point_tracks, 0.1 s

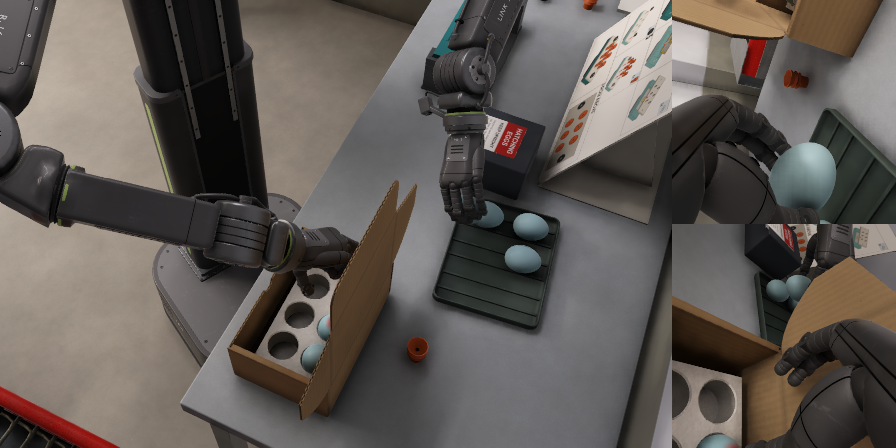R -9 72 997, 18 66 73, 83 -50 25, 54, tips 13 6 105, 20 72 105, 5 73 105, -8 34 55, -18 33 49. L 202 -27 1106, 39 73 56, 45 -68 58, 38, tips 13 -13 104, 17 -65 105, 3 -63 105, -10 -58 102, -23 -59 92. Base. Camera 989, 0 -58 -82
0: (310.8, 217.4, 0.909)
1: (305.9, 289.0, 0.988)
2: (350.3, 261.3, 1.006)
3: (0.013, 0.006, 0.105)
4: (0.020, 0.072, 0.105)
5: (0.005, 0.073, 0.105)
6: (-0.008, 0.034, 0.055)
7: (-0.018, 0.033, 0.049)
10: (443.2, 143.3, 1.040)
11: (473.4, 193.3, 1.123)
12: (460.7, 218.4, 1.089)
13: (0.013, -0.013, 0.104)
14: (0.017, -0.065, 0.105)
15: (0.003, -0.063, 0.105)
16: (-0.010, -0.058, 0.102)
17: (-0.023, -0.059, 0.092)
base: (0.000, 0.000, 0.000)

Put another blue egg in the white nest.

0: (309.6, 199.7, 0.908)
1: (307.4, 262.3, 1.001)
2: (347.2, 228.9, 1.017)
10: (422.9, 118.5, 1.062)
11: (452.6, 181.5, 1.125)
12: (439.1, 195.8, 1.099)
13: (0.013, -0.019, 0.104)
14: (0.017, -0.059, 0.105)
15: (0.004, -0.062, 0.105)
